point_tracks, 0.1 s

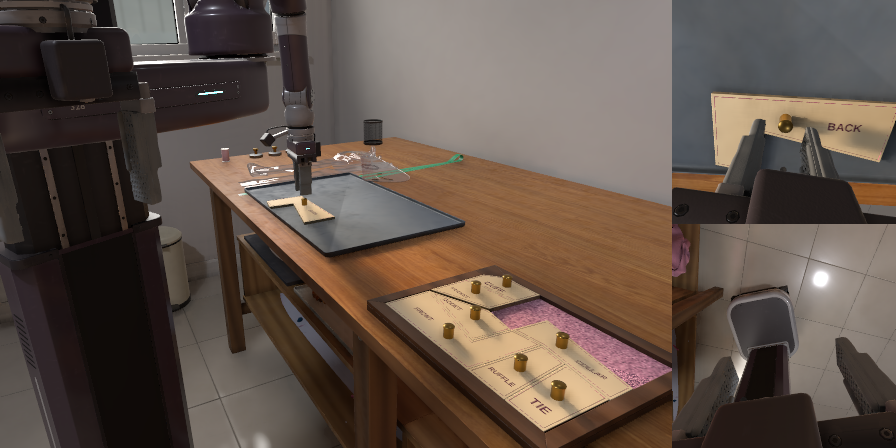R -191 -16 364, 3 94 34, -62 28 -73, 94. L -83 -91 1214, 3 94 34, 34 32 -89, 35. Base. Camera 380, -3 -94 -34
0: (45.1, 31.5, 0.324)
1: (149.9, 185.3, 0.406)
2: (-3.9, 223.4, 0.323)
10: (299.8, 139.2, 1.172)
11: (305.3, 189.6, 1.189)
12: (299.2, 184.1, 1.238)
base: (0.000, 0.000, 0.000)

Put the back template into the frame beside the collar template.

0: (45.1, 31.6, 0.324)
1: (149.9, 185.3, 0.406)
2: (-3.8, 223.5, 0.323)
10: (300.0, 140.4, 1.173)
11: (305.6, 190.7, 1.190)
12: (299.4, 185.2, 1.239)
